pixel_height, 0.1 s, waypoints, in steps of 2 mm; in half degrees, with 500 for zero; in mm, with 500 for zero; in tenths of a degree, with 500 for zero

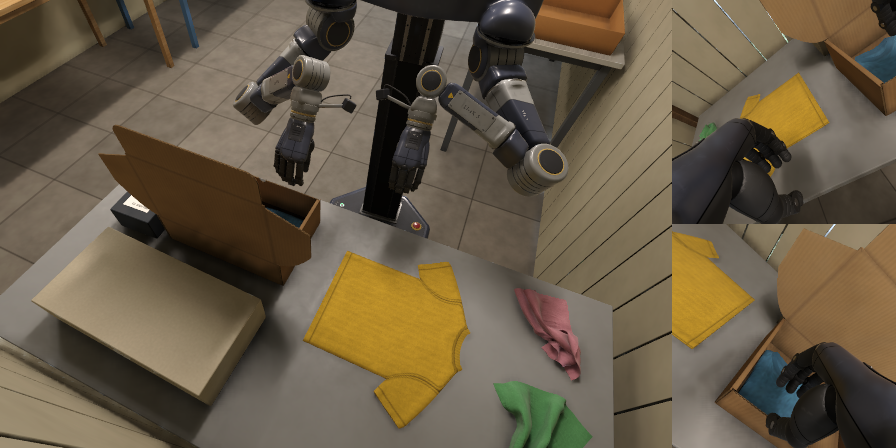R -61 684 648, 0 100 0, -32 0 -95, 32, tips 15 23 124, 21 70 125, 4 70 125, -12 71 122, -28 73 109. L 180 685 640, 0 100 0, 32 0 95, 36, tips 15 -21 124, 21 -72 125, 4 -73 126, -12 -73 122, -27 -75 109. Base. Camera 1642, 3 81 59, 100 -4 0

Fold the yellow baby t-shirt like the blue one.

R301173479500500500501t500500500i500501501m500500500r500500500l500500500 L397178479500500500501t500500500i500500500m500501500r500500500l500500500 B525551488
